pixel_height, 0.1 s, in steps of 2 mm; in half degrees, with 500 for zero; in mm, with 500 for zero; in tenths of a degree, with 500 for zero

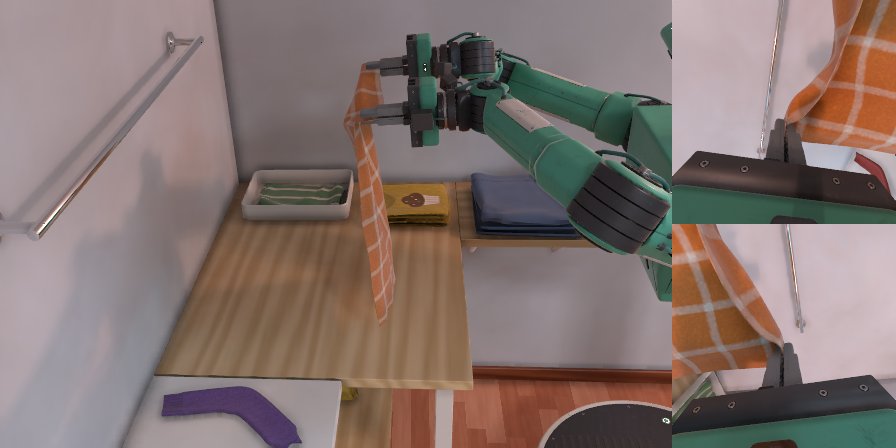R 46 491 1427, -99 8 11, -8 -100 1, 2. L 28 492 1183, -99 7 11, 6 100 -1, 2. Base. Camera 1807, -3 51 86, 100 6 0

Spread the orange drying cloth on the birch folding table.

R352070656500499501498 L344118656501499500499 B500500500
